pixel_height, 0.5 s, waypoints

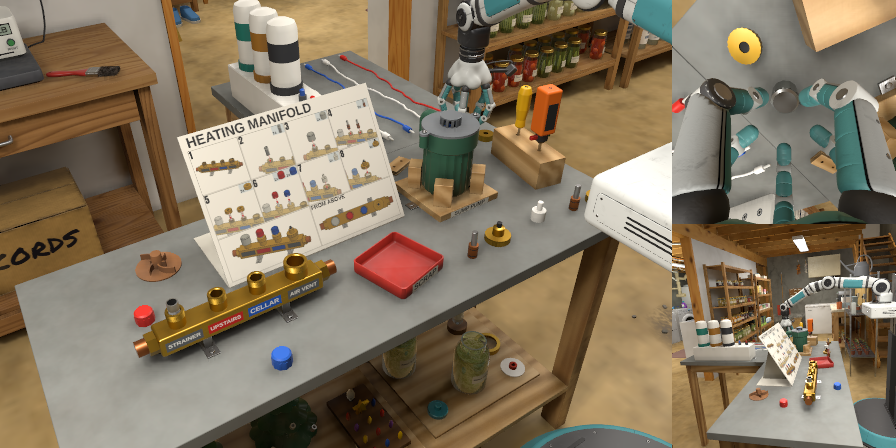R 302 690 1395, 0 100 0, -83 0 -55, 60, tips 0 -38 146, 36 -12 147, 23 31 147, -23 31 146, -36 -12 146. Base. Camera 783, -2 59 81, 100 4 0

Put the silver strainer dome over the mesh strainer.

R462139025499500500499t500500500i499500500m499500500r500500500l500500500
